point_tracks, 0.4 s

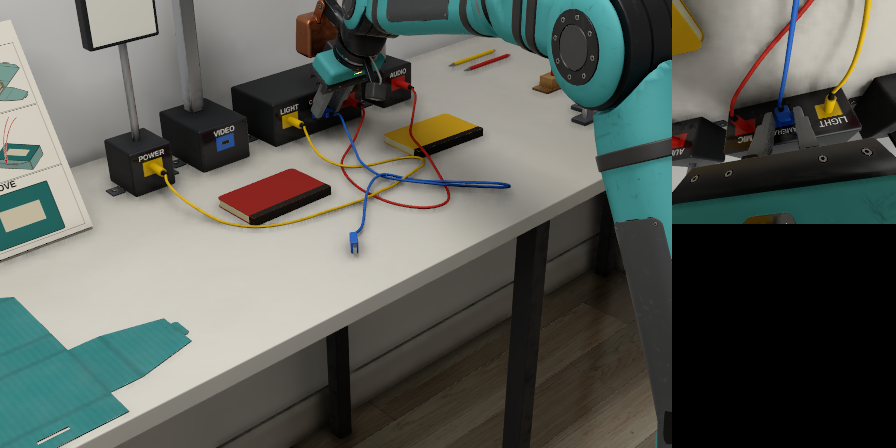R -15 -193 1495, -33 55 77, -76 33 -56, 27. Camera 600, -3 -88 -48
0: (351.0, 54.8, 1.403)
1: (336.6, 101.7, 1.508)
2: (314.8, 109.0, 1.482)

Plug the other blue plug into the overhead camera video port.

0: (352.6, 53.4, 1.399)
1: (338.0, 100.6, 1.504)
2: (316.2, 107.8, 1.478)
